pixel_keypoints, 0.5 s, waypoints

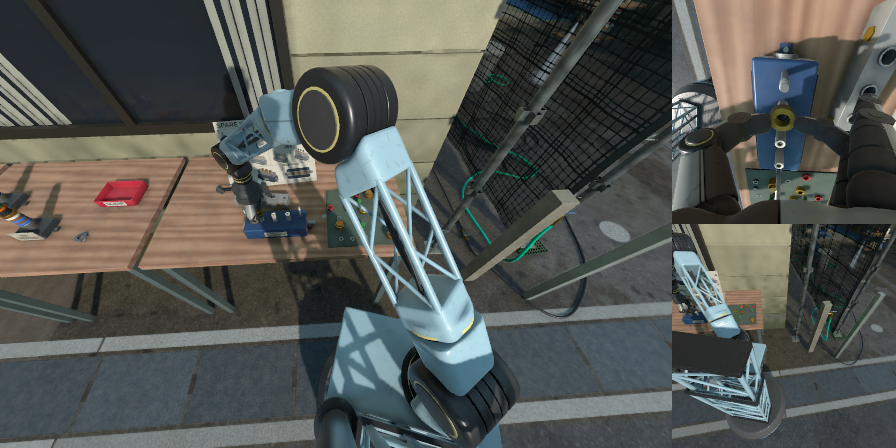R -303 -45 879, 0 58 81, -7 -81 58, 27, tips 0 -28 158, 30 103 173, 0 22 160, -30 99 175. Base. Camera 1626, 0 -57 -82

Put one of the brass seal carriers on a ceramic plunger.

R416458532424493533425484523t500510495i500506496m500484492r500500500
